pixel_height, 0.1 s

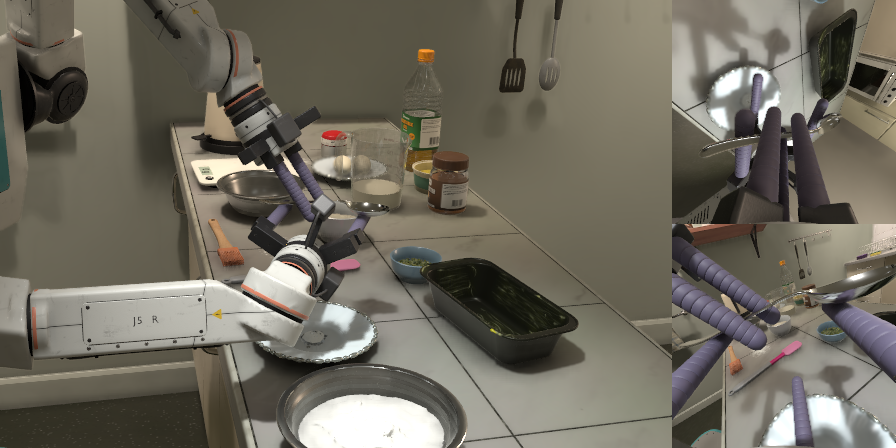R 1 443 1101, 23 0 97, 84 -50 -20, 116. L -15 406 1092, 56 81 -18, 82 -51 26, 16. Camera 578, 1 36 93, 100 -4 0

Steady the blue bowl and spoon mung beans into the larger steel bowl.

R323232136500500500500 L313205178500500500497
